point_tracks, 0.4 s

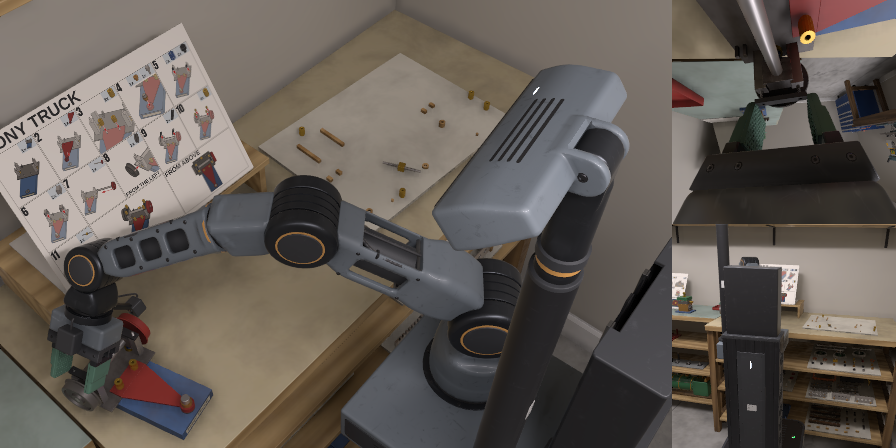R -401 234 1227, -24 92 30, 90 33 -28, 53. Base. Camera 1186, 0 -65 -76
0: (89.0, 304.5, 1.191)
1: (58.4, 364.2, 1.238)
2: (96.5, 382.4, 1.217)
base: (0.000, 0.000, 0.000)

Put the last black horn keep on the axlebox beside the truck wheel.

0: (89.5, 305.9, 1.194)
1: (60.1, 366.1, 1.240)
2: (95.6, 383.1, 1.220)
